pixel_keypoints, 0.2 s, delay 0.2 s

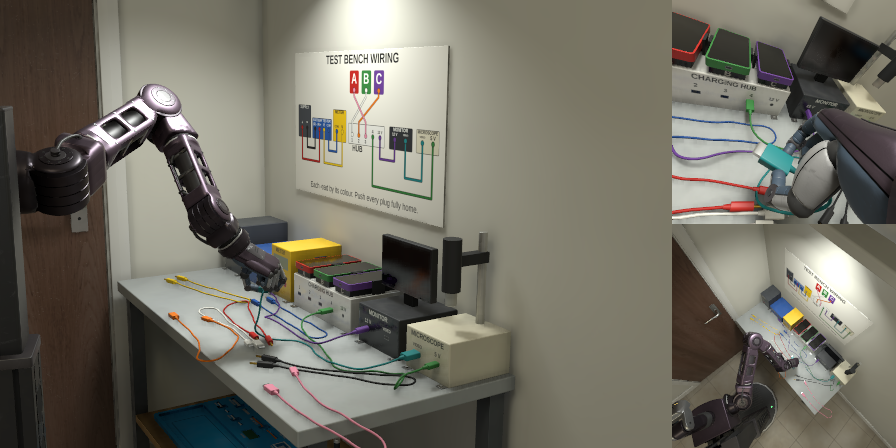R -141 137 1530, -1 89 46, 100 1 0, 8, tips 15 24 91, 15 52 92, 5 38 52, -9 36 47, -18 35 43. Base. Camera 523, 0 -98 -19

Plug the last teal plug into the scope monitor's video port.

R443530474446610476455612472t501511495i503488494m500500500r500500499l501499501 B500500500
